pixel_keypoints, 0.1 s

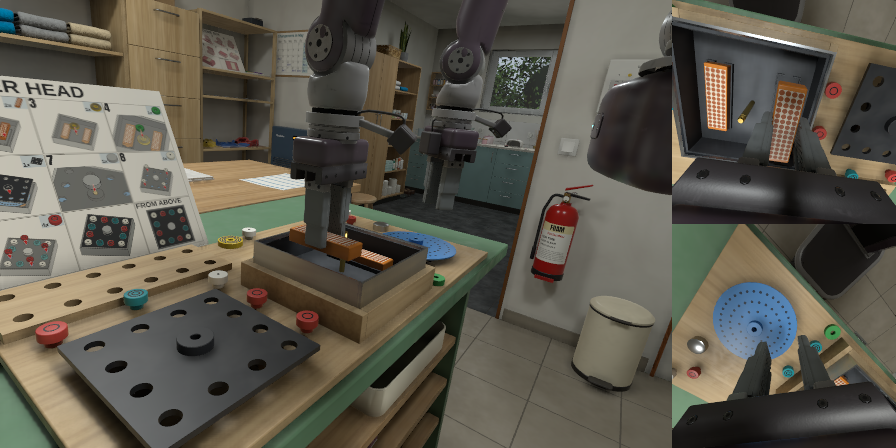R 180 -43 673, -10 95 28, 29 30 -91, 35. L -14 13 499, -8 96 28, -59 18 -78, 29. Base. Camera 262, 9 -95 -28

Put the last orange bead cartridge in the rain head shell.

R613359501 L496384506480527515497518496 B500500500
